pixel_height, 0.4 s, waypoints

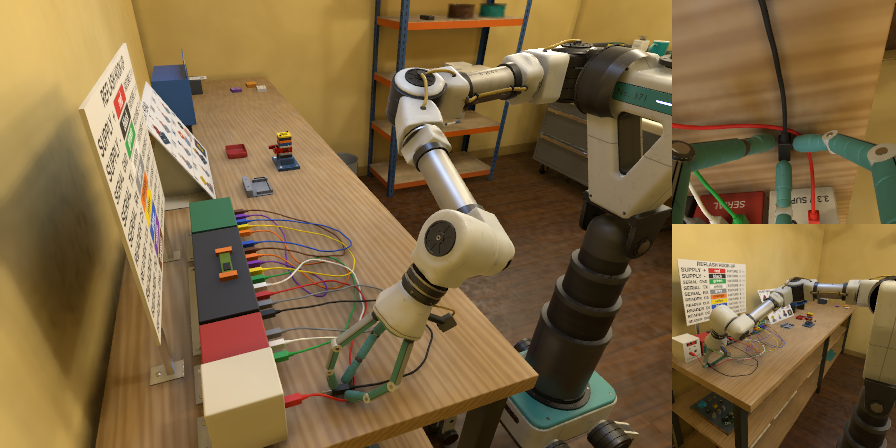R 15 551 411, -50 86 -10, -26 -26 -93, 19, tips 0 -16 200, 13 9 199, -14 8 200. Base. Camera 567, 0 53 85, 100 0 0

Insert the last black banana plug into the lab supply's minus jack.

R343384014500500500481t500505500i497497500m504498500 B500500500
